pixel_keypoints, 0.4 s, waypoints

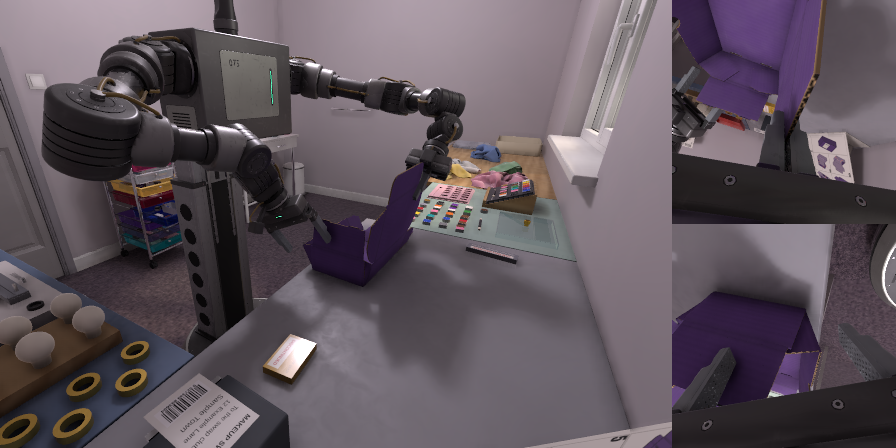R -72 45 783, 47 72 52, -86 24 45, 105. L 202 -77 831, -46 85 -24, 84 34 -42, 2. Base. Camera 1197, 2 -92 -39

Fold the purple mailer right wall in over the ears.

R446466559490518502460526552 L589398507575454506570452502 B500500500
